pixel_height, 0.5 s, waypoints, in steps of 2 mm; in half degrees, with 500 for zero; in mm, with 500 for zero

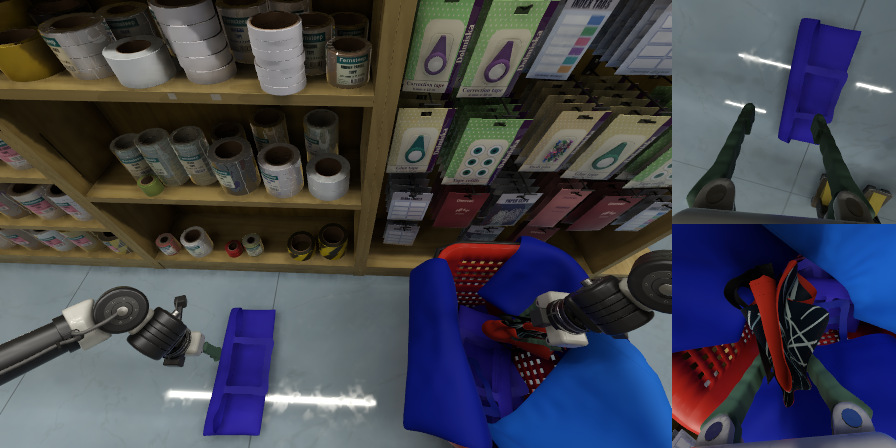R 445 691 178, -2 100 9, -10 8 -99, 8. L -374 796 148, -13 99 4, 99 13 2, 90. Camera 1044, 0 81 59, 100 0 0

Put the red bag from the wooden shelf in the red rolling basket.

R506336149500500501497 L203356096501500500500
